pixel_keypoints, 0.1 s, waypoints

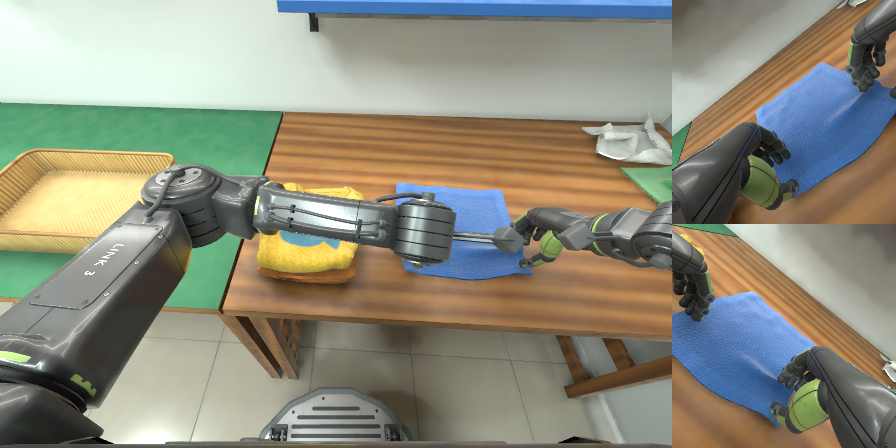R 342 52 535, -10 62 78, -10 -78 61, 27, tips 15 26 124, 21 68 125, 4 69 125, -13 70 121, -28 72 109. L 154 53 538, 11 63 77, -19 77 -61, 29, tips 15 -25 124, 21 -69 125, 4 -69 126, -12 -70 121, -27 -72 109. Base. Head 0 52. Camera 486, 0 -62 -78

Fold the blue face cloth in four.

R727480504688560502674524508t500498500i500501500m500501500r500501500l500500500 L589480503580561501580525506t500501500i500500500m500500499r500500500l500500500 B500500500 E501500
